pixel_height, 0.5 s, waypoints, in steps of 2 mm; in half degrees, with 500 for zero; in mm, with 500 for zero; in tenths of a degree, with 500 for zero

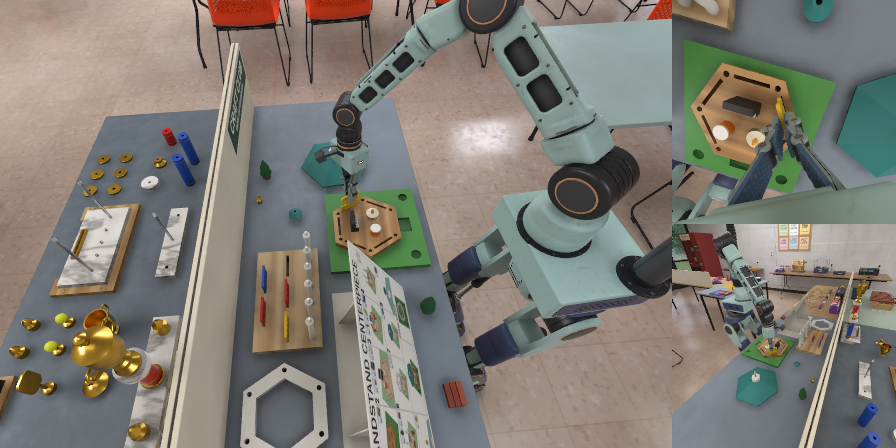R 24 814 679, 2 99 -11, -57 10 82, 4. Base. Camera 1659, -2 82 58, 100 2 0

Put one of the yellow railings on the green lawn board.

R350196421512500503496
